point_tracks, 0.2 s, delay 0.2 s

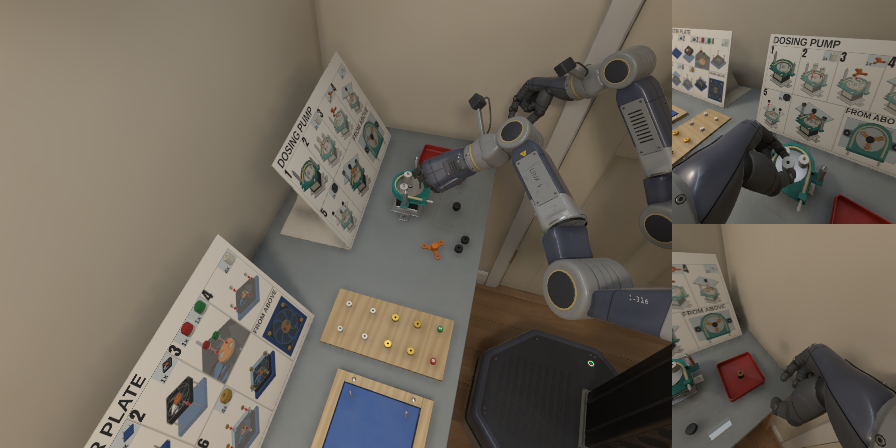R 425 -245 932, -33 63 71, -21 -78 59, 15, tips 15 26 124, 15 68 126, 6 43 74, -10 40 66, -21 39 60. L 208 -122 941, -16 5 99, 91 -38 17, 5, tips 16 -33 124, 16 -62 125, 7 -45 63, -10 -43 56, -22 -42 51. Base. Camera 1635, -9 -59 -81
0: (553.0, 72.7, 0.847)
1: (519.9, 123.1, 0.922)
2: (512.8, 113.9, 0.942)
3: (0.015, 0.026, 0.124)
4: (0.015, 0.068, 0.126)
5: (0.006, 0.043, 0.074)
6: (-0.010, 0.040, 0.066)
7: (-0.021, 0.039, 0.060)
10: (444.7, 161.1, 0.823)
11: (427.5, 169.8, 0.943)
12: (418.4, 173.5, 0.939)
13: (0.016, -0.033, 0.124)
14: (0.016, -0.062, 0.125)
15: (0.007, -0.045, 0.063)
16: (-0.010, -0.043, 0.056)
17: (-0.022, -0.042, 0.051)
base: (0.000, 0.000, 0.000)

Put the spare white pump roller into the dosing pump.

0: (552.9, 72.7, 0.847)
1: (519.9, 123.0, 0.922)
2: (512.8, 113.9, 0.942)
3: (0.015, 0.025, 0.124)
4: (0.015, 0.067, 0.126)
10: (443.5, 164.2, 0.828)
11: (425.7, 172.8, 0.948)
12: (418.4, 175.8, 0.945)
13: (0.017, -0.044, 0.121)
14: (0.017, -0.052, 0.122)
16: (-0.011, -0.043, 0.056)
17: (-0.021, -0.041, 0.052)
